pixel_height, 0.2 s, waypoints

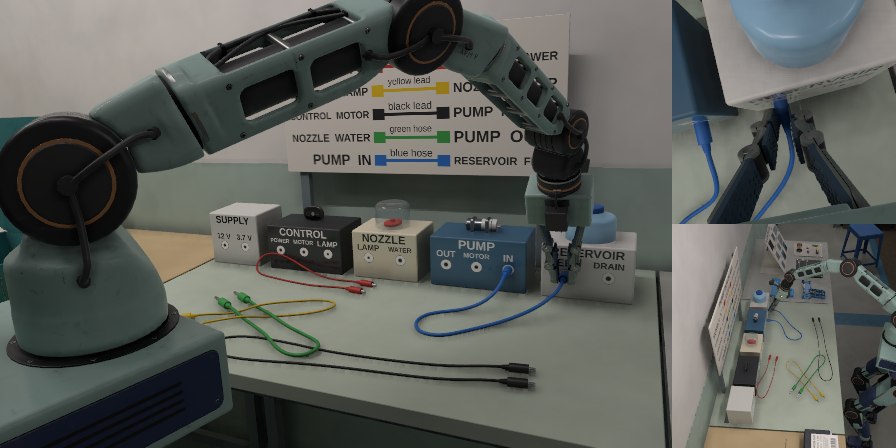R 367 356 972, 20 91 37, 89 -1 -45, 15. Base. Camera 416, -2 25 97, 100 6 0

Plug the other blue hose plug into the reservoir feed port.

R562269063500500500485
